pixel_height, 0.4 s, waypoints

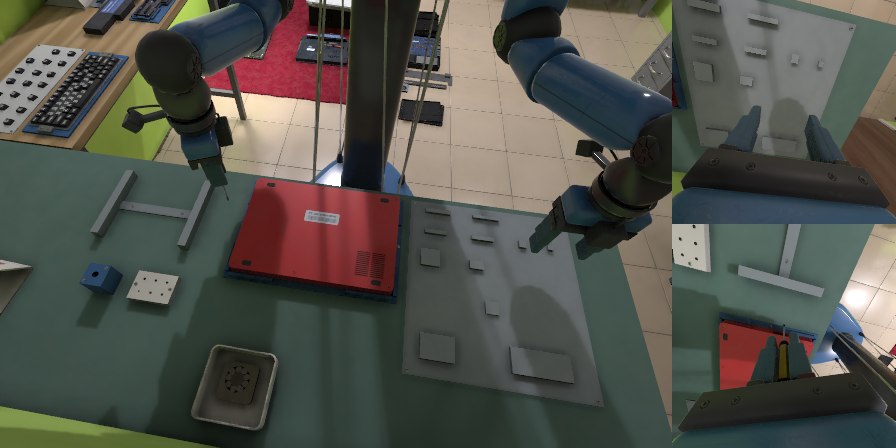R -206 506 407, 0 100 0, -27 0 96, 18. L 368 497 262, 0 100 0, 99 -1 -16, 63. Base. Camera 633, 1 86 52, 100 -2 0

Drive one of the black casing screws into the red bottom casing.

R241156124500429500483 L559245136501499501500
